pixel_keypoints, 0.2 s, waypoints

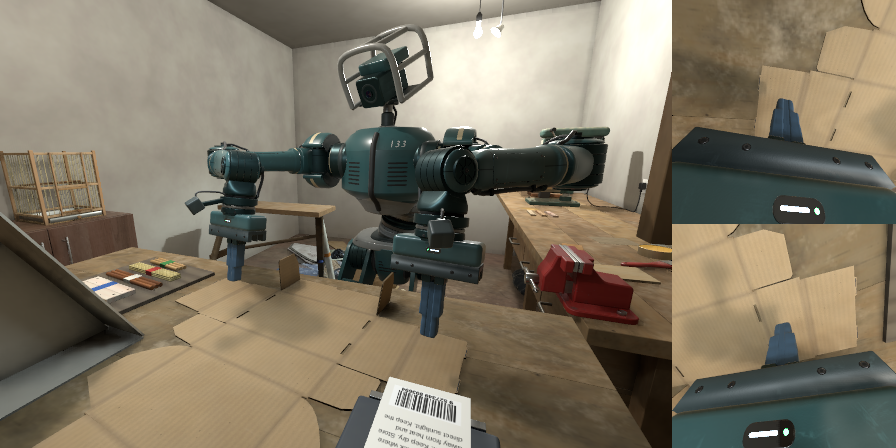R -200 99 612, -9 99 8, -85 -12 51, 0. L 127 139 421, -8 99 7, -85 -10 51, 0. Base. Camera 298, -1 -97 -23

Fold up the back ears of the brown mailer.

R383505456380603439371598445 L597558412576699396595709387 B500500500
